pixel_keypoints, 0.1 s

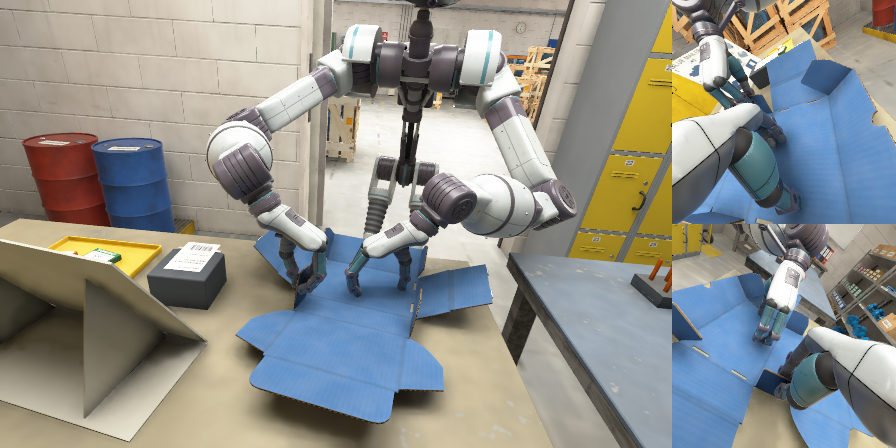R -71 118 737, -7 92 39, 96 17 -22, 0, tips 22 47 153, 32 64 155, 6 65 154. L 97 139 814, -7 90 43, 98 -1 19, 87, tips 19 -1 152, 30 -108 154, 6 -109 154. Base. Camera 498, 6 -90 -44

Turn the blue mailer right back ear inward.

R473491542463572514472574514t503530487i497480491m501490495 L547528507561594507519597508t502495501i500499500m499499500 B500500500
